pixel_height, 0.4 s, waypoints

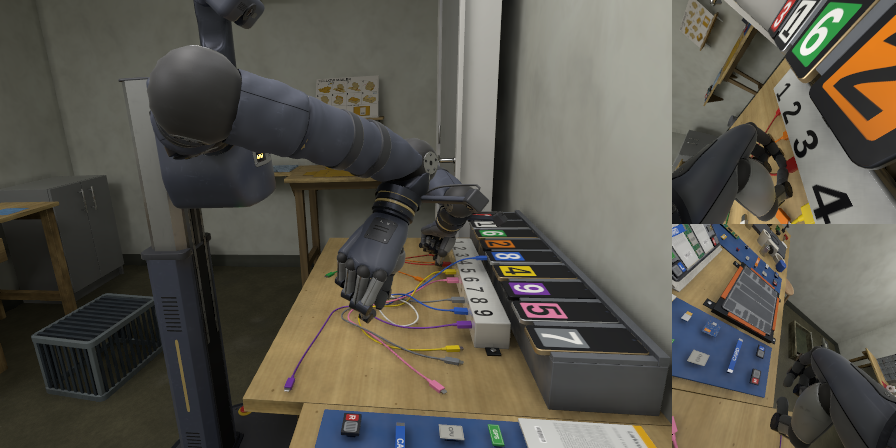R 36 284 527, -17 98 9, -47 0 -88, 6, tips 17 32 106, 18 62 108, 6 44 74, -10 40 66, -21 39 59. L 232 411 1003, -24 97 2, -5 0 -100, 0, tips 16 -40 107, 19 -52 109, 7 -45 63, -10 -43 56, -22 -42 51. Base. Camera 432, -1 28 96, 100 5 0

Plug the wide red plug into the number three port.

R373314148500500500501t500499500i500500500m500500499r500500500l500500500 L439265022500500500501t507473478i507525477m500500500r500500500l500500500 B500500500
